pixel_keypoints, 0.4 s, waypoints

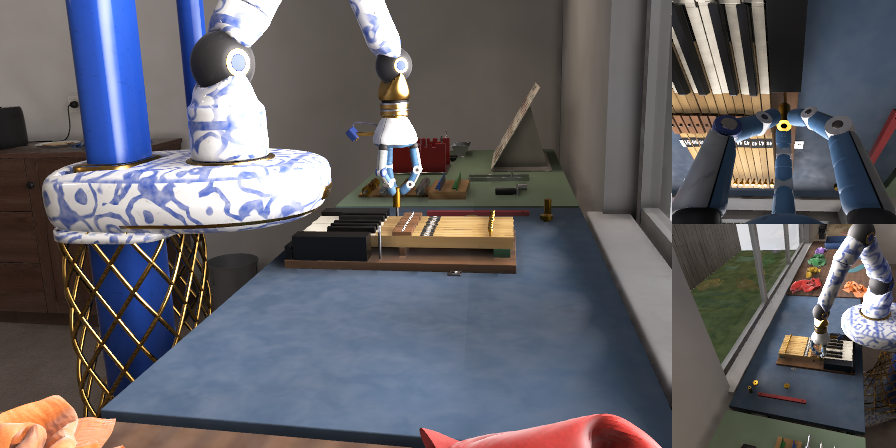R 126 -75 1443, 4 97 22, 69 -18 70, 10, tips 0 -13 146, 11 7 145, -12 7 145. Base. Camera 1137, -5 -97 -23

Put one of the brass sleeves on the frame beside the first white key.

R558382505556468508562466503t499506497i492497495m509495495 B500500500
